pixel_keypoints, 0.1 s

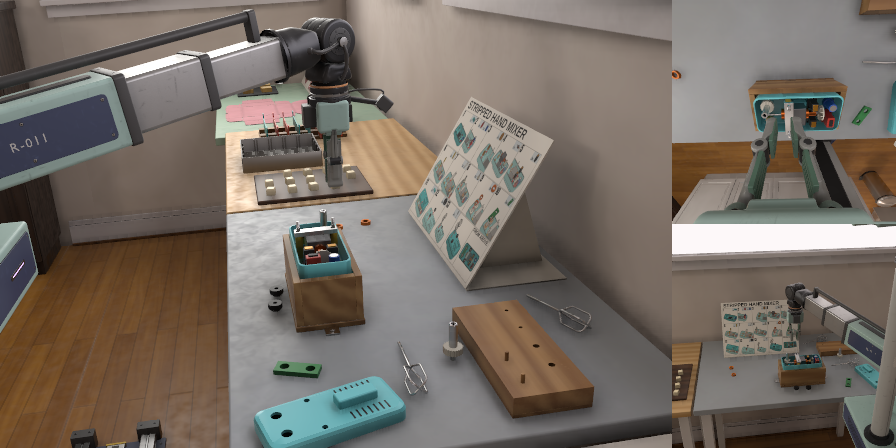R -4 -84 1166, 5 93 36, 16 35 -92, 17. Base. Camera 562, -5 -93 -36

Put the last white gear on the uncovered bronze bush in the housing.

R520325442520428448526440438 B500500500
